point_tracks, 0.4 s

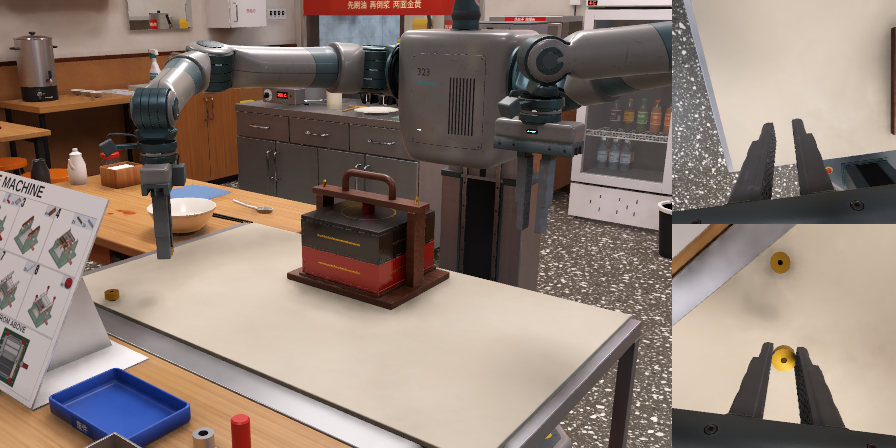R -315 47 1321, 0 96 28, -10 -28 95, 25. L 316 -2 1157, 1 96 29, -77 -18 61, 19. Base. Camera 517, -1 -96 -29
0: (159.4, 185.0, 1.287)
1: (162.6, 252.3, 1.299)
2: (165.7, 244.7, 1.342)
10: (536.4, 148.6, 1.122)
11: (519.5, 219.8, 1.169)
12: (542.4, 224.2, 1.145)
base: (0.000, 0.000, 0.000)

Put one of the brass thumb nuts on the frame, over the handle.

0: (220.7, 152.0, 1.269)
1: (224.3, 218.6, 1.294)
2: (224.8, 215.6, 1.313)
10: (536.5, 148.7, 1.122)
11: (519.5, 220.0, 1.168)
12: (542.4, 224.3, 1.144)
